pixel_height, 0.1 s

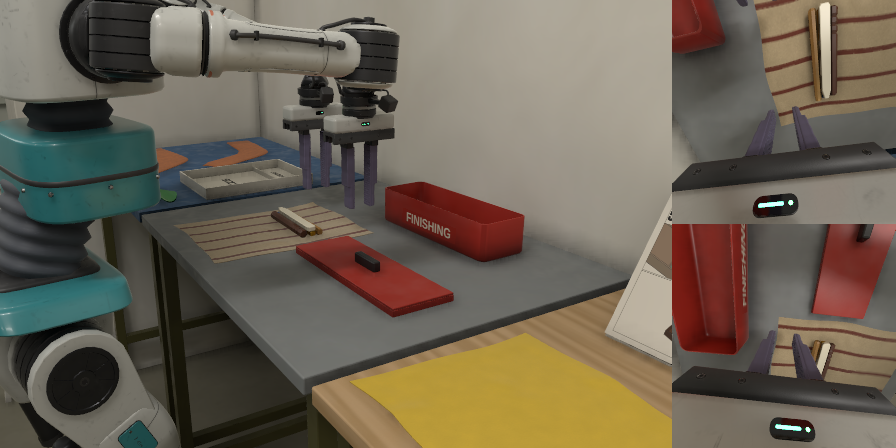R 40 345 1224, 0 100 0, -89 0 -46, 32. L -48 346 1377, 0 100 -1, -89 -1 -46, 32. Base. Camera 408, 0 31 95, 100 1 0

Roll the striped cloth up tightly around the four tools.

R357200061501500500500 L317181062501500499500 B500500500
